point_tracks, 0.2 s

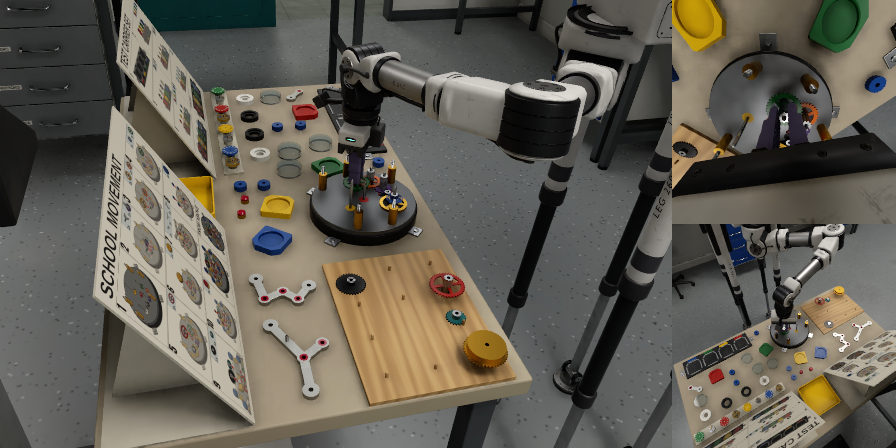R 39 -95 1177, -4 79 61, 32 -57 76, 12. Base. Camera 702, 4 -79 -61
0: (359.4, 117.7, 1.103)
1: (352.7, 177.8, 1.165)
2: (357.6, 169.3, 1.189)
base: (0.000, 0.000, 0.000)

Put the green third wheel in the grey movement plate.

0: (358.8, 119.8, 1.107)
1: (353.2, 177.9, 1.173)
2: (356.2, 172.7, 1.188)
